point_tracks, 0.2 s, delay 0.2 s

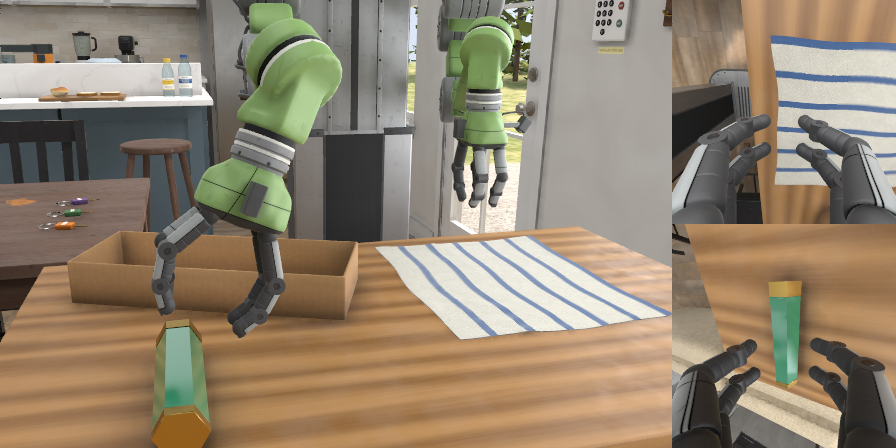R -131 82 615, -36 93 2, 88 33 33, 59, tips 18 -37 147, 18 37 147, -18 37 147, -18 -37 147. L 248 -49 1082, 0 96 28, 22 27 -94, 30, tips 18 23 147, 18 -23 147, -18 -23 147, -18 23 147. Base. Camera 340, 0 -96 -28
0: (245.9, 192.9, 0.612)
1: (164.6, 294.2, 0.601)
2: (240.4, 316.8, 0.628)
3: (0.018, -0.037, 0.147)
4: (0.018, 0.037, 0.147)
5: (-0.018, 0.037, 0.147)
6: (-0.018, -0.037, 0.147)
10: (480.9, 126.1, 1.048)
11: (482.7, 198.3, 1.059)
12: (470.4, 191.7, 1.105)
13: (0.018, 0.023, 0.147)
14: (0.018, -0.023, 0.147)
15: (-0.018, -0.023, 0.147)
16: (-0.018, 0.023, 0.147)
base: (0.000, 0.000, 0.000)

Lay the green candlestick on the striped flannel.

0: (243.6, 203.1, 0.610)
1: (161.9, 304.8, 0.600)
2: (238.2, 327.1, 0.626)
3: (0.018, -0.038, 0.146)
10: (480.9, 126.1, 1.048)
11: (482.8, 198.2, 1.058)
12: (470.5, 191.7, 1.105)
13: (0.018, 0.023, 0.146)
